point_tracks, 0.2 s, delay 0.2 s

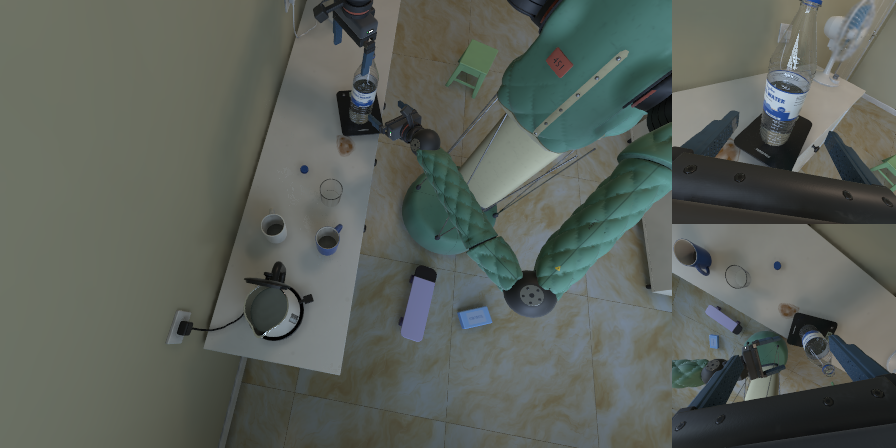R 39 -434 820, -4 32 95, -57 -79 24, 110. L 171 -383 1091, -48 -67 57, 87 -46 19, 110. Camera 1099, 5 -32 -95
0: (354.9, 8.6, 0.707)
1: (365.2, 70.4, 0.804)
2: (335.7, 37.0, 0.836)
10: (406.6, 128.2, 1.023)
11: (401.0, 103.2, 1.104)
12: (369.0, 118.1, 1.078)

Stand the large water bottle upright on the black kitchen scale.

done
